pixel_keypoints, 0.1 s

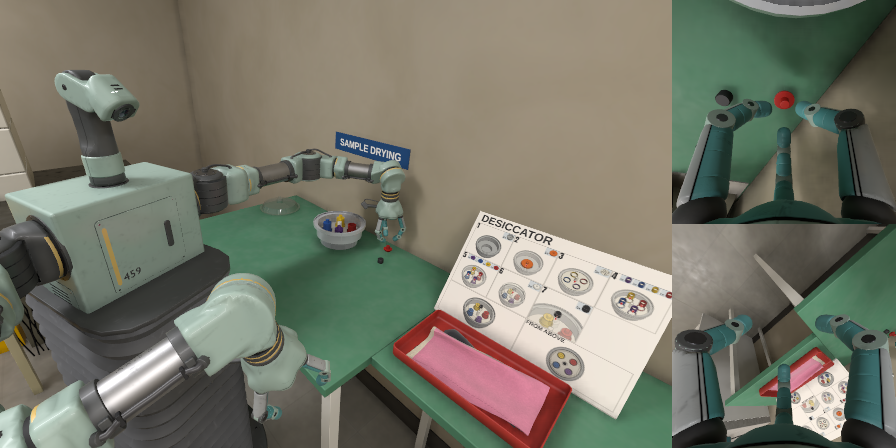R -74 265 550, 16 68 72, 45 -69 56, 80, tips 0 -48 147, 41 24 147, -42 24 147. L 189 45 1188, 4 87 49, -18 -48 86, 32, tips 0 24 146, 21 -12 146, -21 -12 146. Base. Camera 616, 3 -90 -44

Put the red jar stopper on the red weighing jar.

R434691500438781497471691502t500500500i500500500m500500500 L553478505548516508554529501i500500500m501501500 B500500500
